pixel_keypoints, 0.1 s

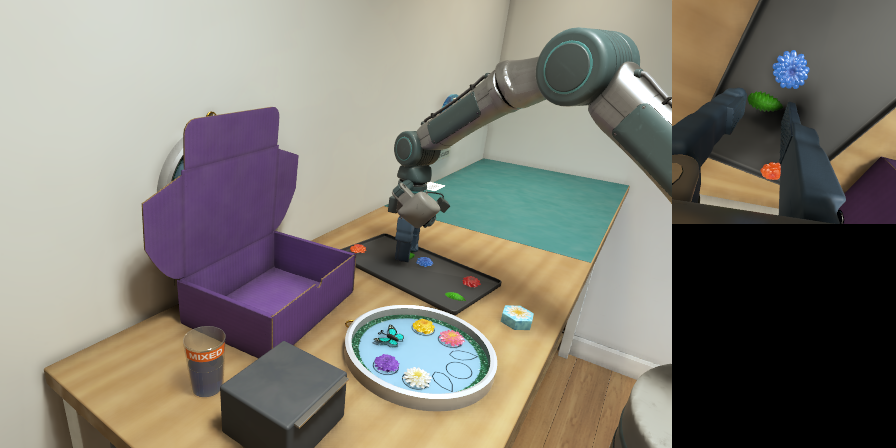R 155 72 1072, -8 94 32, -44 26 -86, 46. Base. Camera 1292, 5 -93 -37

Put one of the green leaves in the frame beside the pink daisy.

R572474503570541500562554506 B500500500
